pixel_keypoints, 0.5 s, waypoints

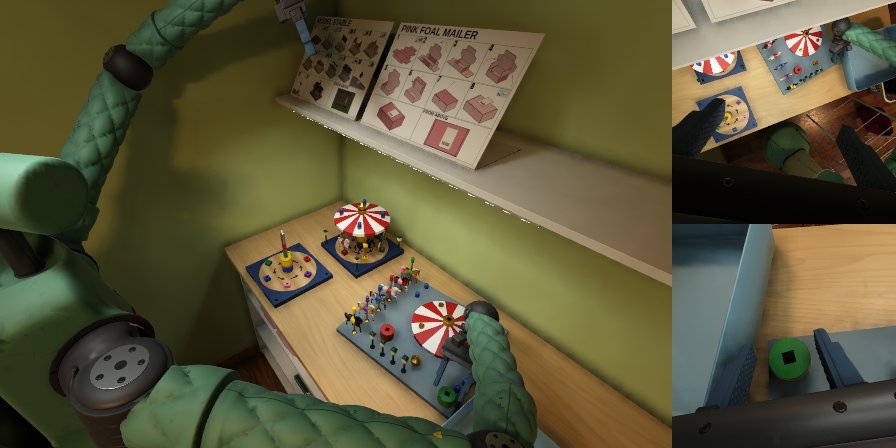R 300 438 909, -43 90 -5, -78 -34 53, 58. L -60 -420 830, 36 82 43, 5 45 -89, 110. Base. Camera 968, -4 -82 -58

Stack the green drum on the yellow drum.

R627694525 L454159501474240501475240501 B500500500
